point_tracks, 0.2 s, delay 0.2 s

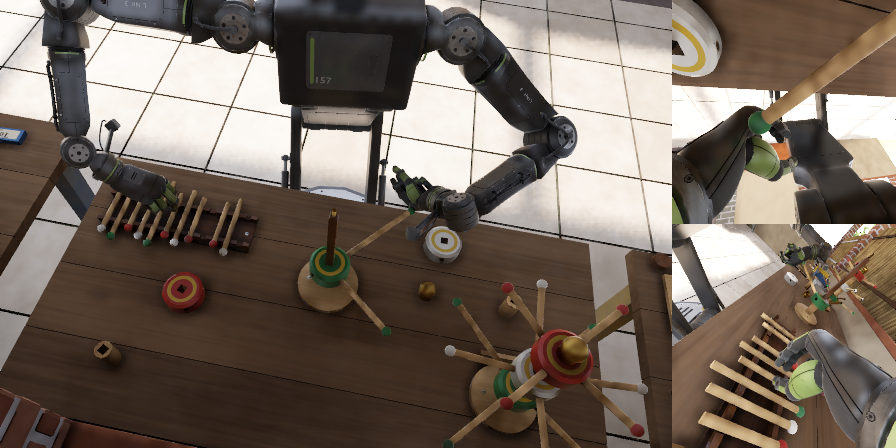R -405 -46 1182, 12 55 82, 98 9 -20, 14, tips 15 33 124, 23 61 126, 6 62 125, -10 40 66, -22 39 60. L 146 -114 1189, -56 -72 41, -14 -41 -90, 30, tips 15 -24 124, 23 -70 126, 7 -69 125, -10 -40 66, -21 -39 60. Base. Camera 1073, 5 -52 -85
0: (141.2, 171.0, 1.083)
1: (157.1, 202.9, 1.186)
2: (170.1, 204.0, 1.179)
3: (0.015, 0.033, 0.124)
4: (0.023, 0.061, 0.126)
5: (0.006, 0.062, 0.125)
6: (-0.010, 0.040, 0.066)
7: (-0.022, 0.039, 0.060)
10: (428.4, 211.0, 1.140)
11: (396.1, 169.7, 1.167)
12: (396.7, 180.2, 1.212)
13: (0.015, -0.024, 0.124)
14: (0.023, -0.070, 0.126)
15: (0.007, -0.069, 0.125)
16: (-0.010, -0.040, 0.066)
17: (-0.021, -0.039, 0.060)
base: (0.000, 0.000, 0.000)

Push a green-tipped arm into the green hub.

0: (141.2, 171.0, 1.083)
1: (157.0, 202.9, 1.186)
2: (170.1, 204.0, 1.179)
3: (0.015, 0.032, 0.124)
10: (421.8, 215.7, 1.133)
11: (389.5, 174.0, 1.159)
12: (390.3, 184.3, 1.204)
13: (0.015, -0.024, 0.125)
15: (0.006, -0.069, 0.126)
16: (-0.010, -0.041, 0.066)
17: (-0.021, -0.039, 0.059)
base: (0.000, 0.000, 0.001)
